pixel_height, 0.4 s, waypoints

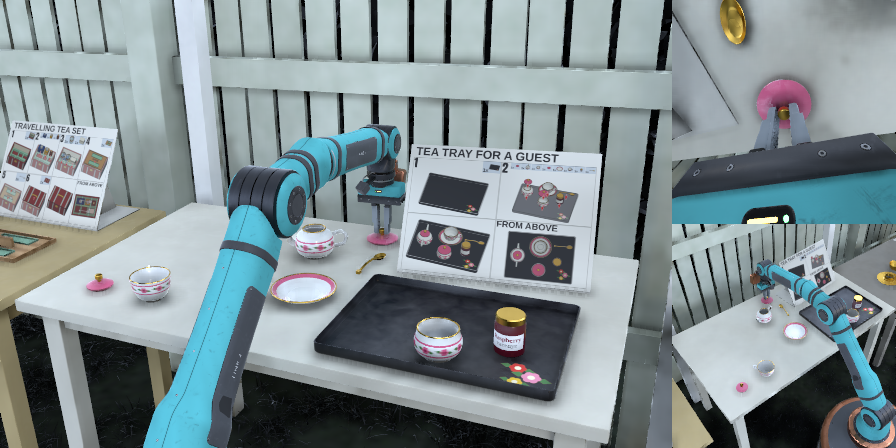R 91 686 1718, 0 100 0, -93 0 37, 16. Camera 720, -1 36 93, 100 4 0

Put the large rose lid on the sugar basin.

R381217063500500500494
